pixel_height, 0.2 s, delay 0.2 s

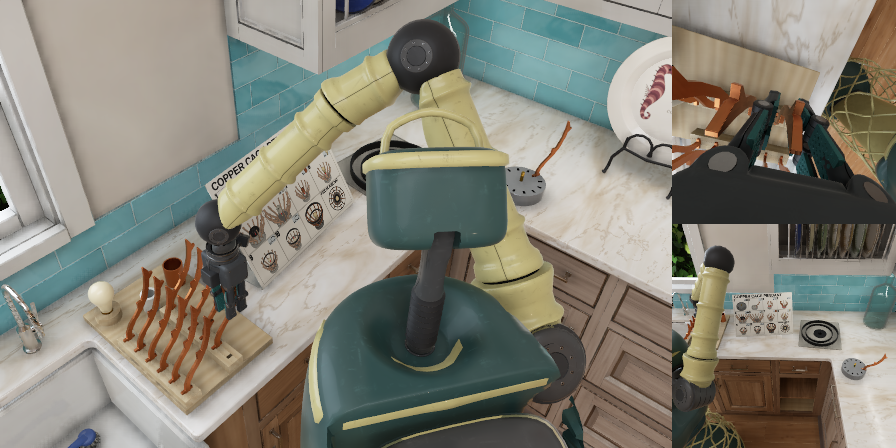R -212 1001 867, 0 100 -1, 75 0 -66, 22. Base. Camera 1143, 1 66 75, 100 -1 0

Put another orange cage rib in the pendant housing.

R230302143500500500478 B500500500
